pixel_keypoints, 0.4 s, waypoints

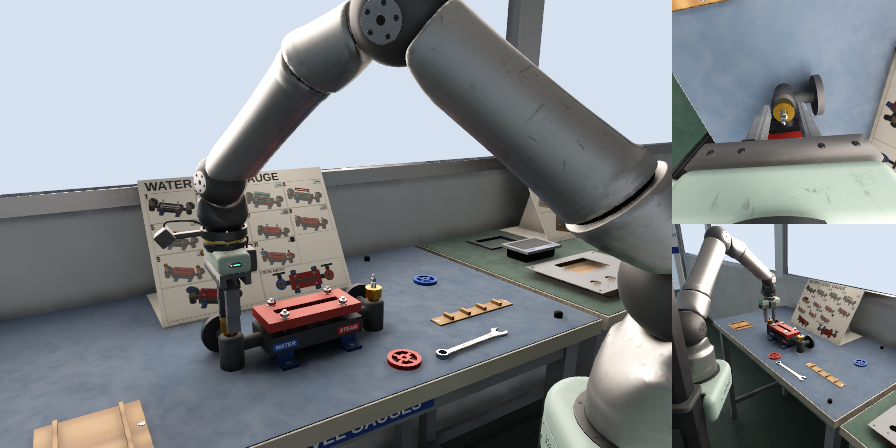R -169 151 768, 1 97 24, -45 -21 87, 38. Camera 1262, 0 -97 -24

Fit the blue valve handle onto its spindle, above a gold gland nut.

R393512501402631498392609503
